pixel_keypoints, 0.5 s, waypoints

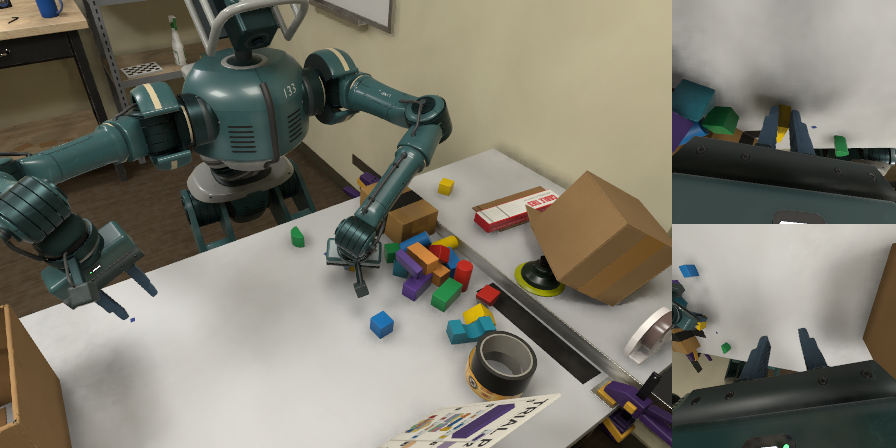R -300 112 678, 23 62 75, -72 63 -29, 40. L 38 93 1034, 1 34 94, -100 -7 4, 16. Base. Camera 744, 0 -78 -63

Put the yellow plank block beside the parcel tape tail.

R247543500 L517537500502558500530562499 B500500500
